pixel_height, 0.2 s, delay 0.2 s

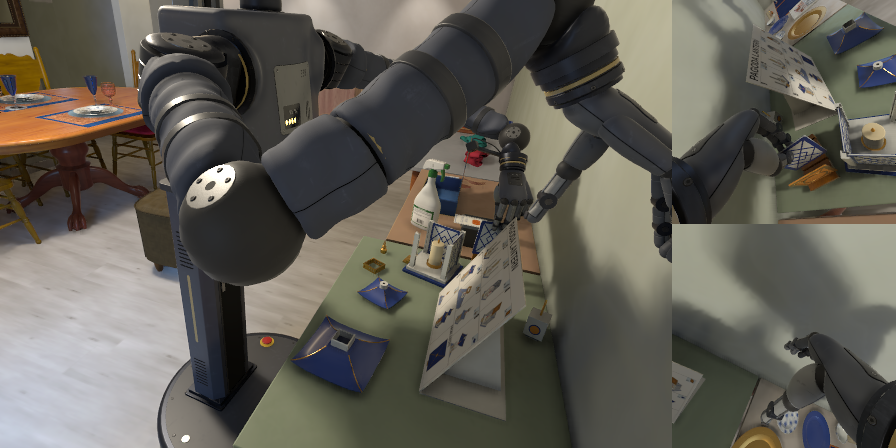R 276 171 354, 0 100 0, 92 0 -40, 96, tips 15 -12 123, 21 106 124, 4 106 125, -13 107 122, -28 104 102. L 433 439 877, 0 100 0, 13 0 99, 0, tips 15 -39 124, 24 -52 125, 6 -52 125, -10 -41 58, -22 -41 53. Base. Camera 607, 3 47 88, 100 -6 0

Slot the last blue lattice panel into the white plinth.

R597225435 L479197237498521501500t501485494i498507497m499508496r500498498l500499499 B500500500
